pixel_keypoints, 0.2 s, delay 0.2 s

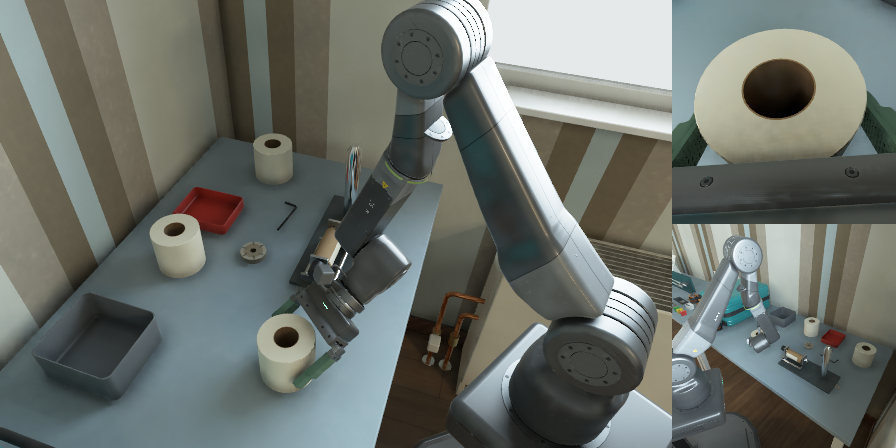R -86 217 830, -74 67 1, -52 -59 62, 110. Camera 1530, 4 -74 -67

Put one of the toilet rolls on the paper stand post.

R501619500462727509435657491
